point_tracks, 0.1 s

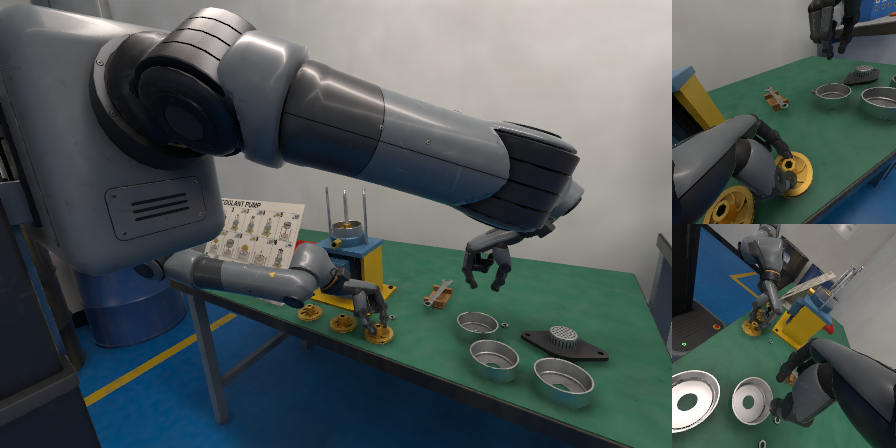R 319 126 675, 7 96 27, -80 -10 59, 12, tips 17 26 124, 25 66 125, 6 43 74, -13 41 66. L 94 234 728, 36 93 -2, -69 25 -68, 6, tips 17 -31 123, 25 -60 125, 6 -45 63, -14 -43 56. Base. Camera 456, -8 -96 -27
0: (486.4, 228.1, 0.643)
1: (491.5, 283.0, 0.666)
2: (475.3, 279.9, 0.685)
3: (0.017, 0.026, 0.124)
4: (0.025, 0.066, 0.125)
5: (0.006, 0.043, 0.074)
6: (-0.013, 0.041, 0.066)
10: (356.6, 275.3, 0.731)
11: (372.1, 326.3, 0.720)
12: (378.7, 321.1, 0.737)
13: (0.017, -0.031, 0.123)
14: (0.025, -0.060, 0.125)
15: (0.006, -0.045, 0.063)
16: (-0.014, -0.043, 0.056)
base: (0.000, 0.000, 0.000)

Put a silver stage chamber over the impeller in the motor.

0: (486.4, 228.1, 0.643)
1: (493.9, 283.5, 0.663)
2: (473.1, 279.4, 0.687)
3: (0.017, 0.016, 0.125)
4: (0.027, 0.077, 0.127)
5: (0.006, 0.044, 0.087)
10: (356.6, 275.3, 0.731)
11: (372.8, 325.7, 0.721)
12: (377.9, 321.7, 0.735)
13: (0.020, -0.043, 0.120)
14: (0.024, -0.048, 0.120)
16: (-0.013, -0.043, 0.057)
